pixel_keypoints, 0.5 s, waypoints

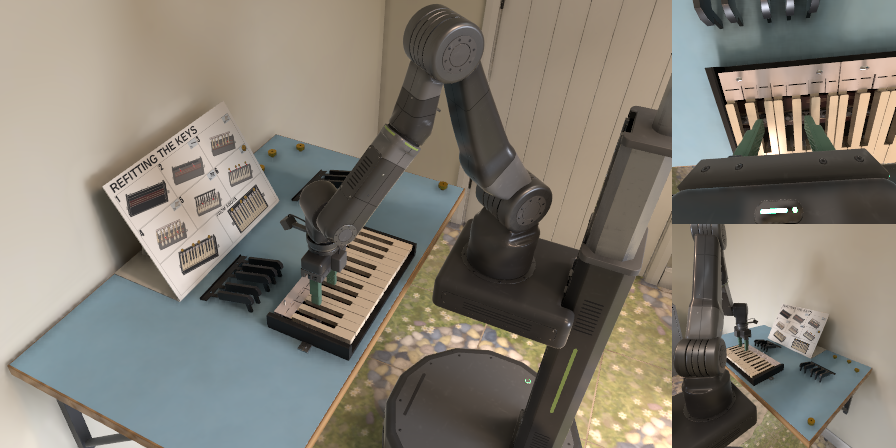R -25 138 1317, -1 78 63, 46 -56 69, 58. Base. Camera 1004, 1 -78 -63

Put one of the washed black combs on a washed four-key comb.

R444492503440582492464538507 B500500500
